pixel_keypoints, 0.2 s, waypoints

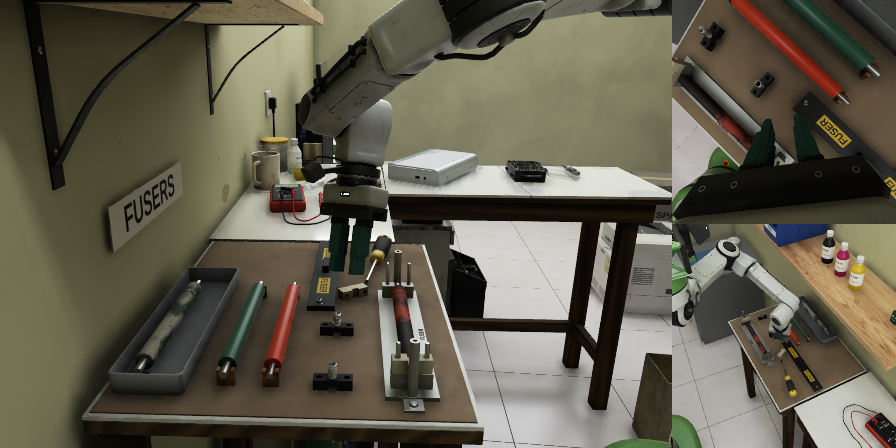R 17 64 863, -12 99 0, -77 -9 63, 28. Base. Camera 398, 0 -95 -31

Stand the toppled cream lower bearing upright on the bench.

R520441503523558524504548531 B500500500
